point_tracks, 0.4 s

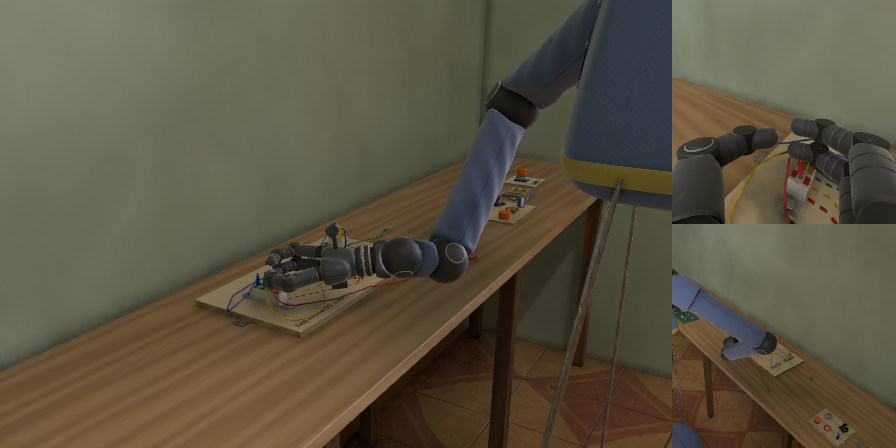R -134 94 1366, -99 11 10, 5 -34 94, 13, tips 0 -19 158, 15 17 160, -15 15 159. Base. Camera 604, 0 -95 -31
0: (326.9, 264.3, 1.355)
1: (265.0, 274.4, 1.351)
2: (267.4, 267.7, 1.382)
3: (0.000, -0.019, 0.158)
4: (0.015, 0.017, 0.160)
5: (-0.015, 0.015, 0.159)
base: (0.000, 0.000, 0.000)

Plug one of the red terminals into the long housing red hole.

0: (329.2, 267.6, 1.357)
1: (267.4, 277.6, 1.354)
2: (269.8, 270.9, 1.384)
5: (-0.015, 0.016, 0.160)
